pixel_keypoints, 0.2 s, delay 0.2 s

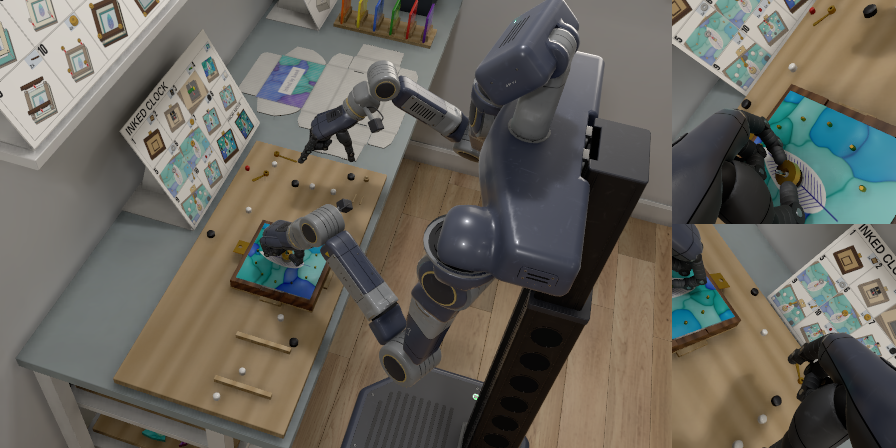R -23 -152 1713, -7 67 74, -99 5 -13, 71, tips 15 -12 123, 15 105 124, 6 44 74, -10 40 66, -21 39 60. L -113 73 1638, -6 67 74, 73 53 -42, 9, tips 18 -30 106, 20 -63 108, 6 -45 63, -10 -43 56, -22 -42 50. Base. Camera 1330, 6 -67 -74

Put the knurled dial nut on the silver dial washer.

R492341500510400500469402500t500500500i499500500m500499499r500501500l500500500 L449493502452551503446544501t502488494i501515492m500500500r500500500l500500500 B500500500
